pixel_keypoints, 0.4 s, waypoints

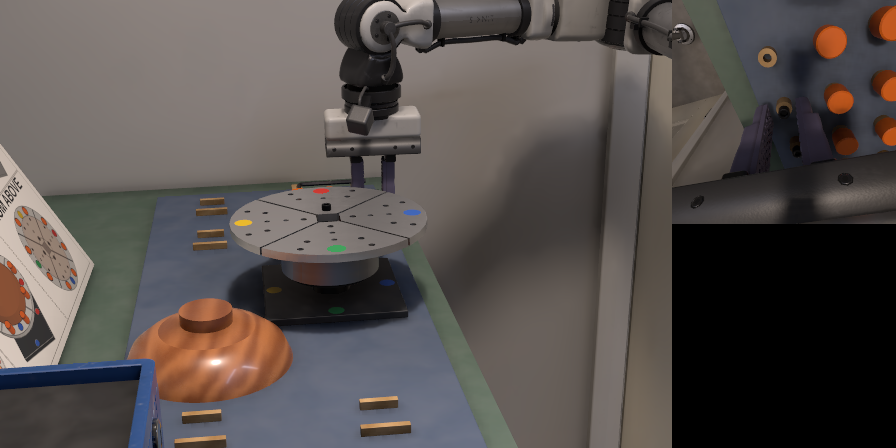R 45 -19 1233, 3 94 35, -100 4 -3, 22. Camera 446, -3 -94 -35

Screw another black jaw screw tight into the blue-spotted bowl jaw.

R534332500544475500528476500
